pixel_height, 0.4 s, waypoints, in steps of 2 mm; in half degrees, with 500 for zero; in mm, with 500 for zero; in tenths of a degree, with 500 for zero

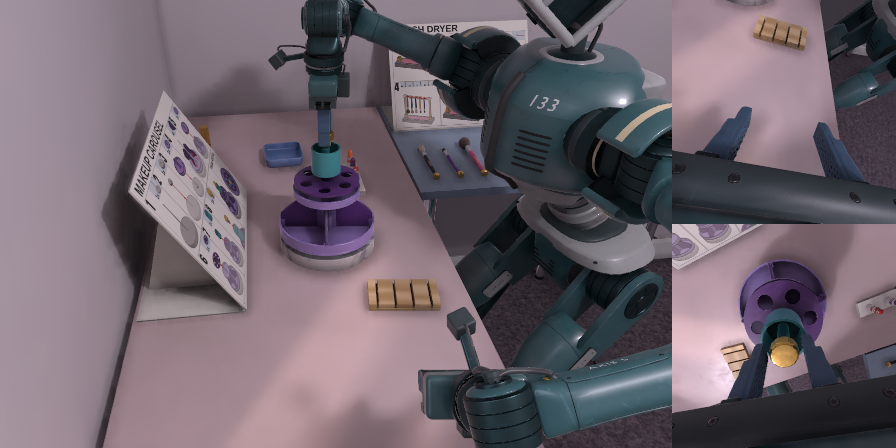R -22 442 951, 0 100 1, 4 -1 100, 38. L 152 573 487, 0 64 77, 100 0 0, 70. Base. Camera 1441, 0 56 83, 100 0 0

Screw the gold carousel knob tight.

R324133499500392498500 L453378434500500500500 B500500500
